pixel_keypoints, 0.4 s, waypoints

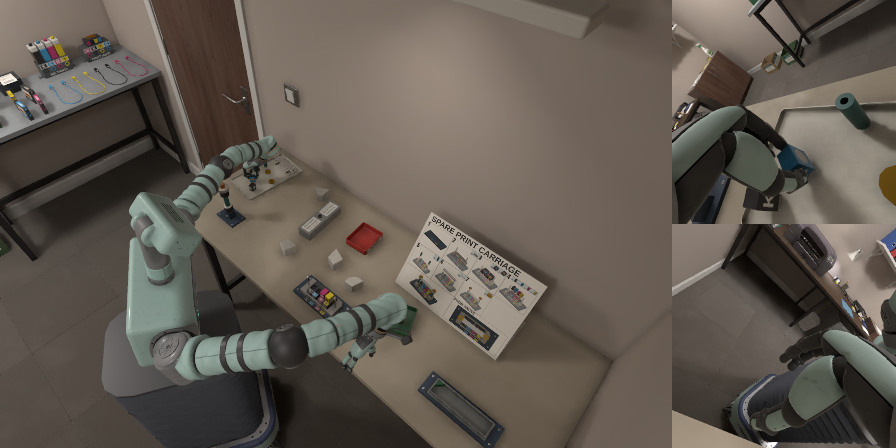R 67 380 1182, 1 67 75, -83 42 -36, 63, tips 13 2 105, 18 77 106, 3 77 105. L -377 -211 1918, 1 67 74, 100 -5 3, 13, tips 13 -20 104, 13 -55 105, 5 -36 62. Base. Camera 1314, -1 -67 -74

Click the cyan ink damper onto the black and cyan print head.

R525673500536690501510716499t500499500i500500500m500500500 L410387481417419482412420482t501487497i502511497m500500495 B500500500
